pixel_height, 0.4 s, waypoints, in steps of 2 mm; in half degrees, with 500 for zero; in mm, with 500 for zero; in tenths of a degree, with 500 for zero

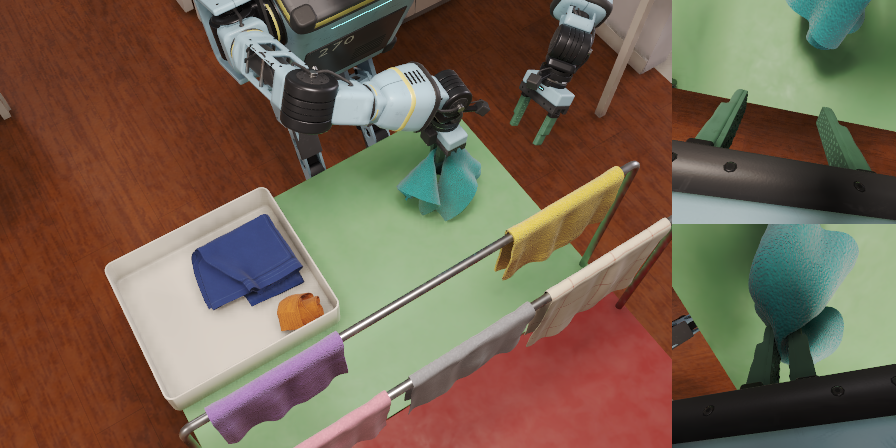R 162 1408 955, -4 100 -1, 51 1 -86, 10. L 365 1404 1012, -33 85 -41, -50 21 84, 70. Base. Camera 2372, -4 87 49, 100 4 0

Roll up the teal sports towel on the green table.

R434155466503499514497 L526129484 B500500500
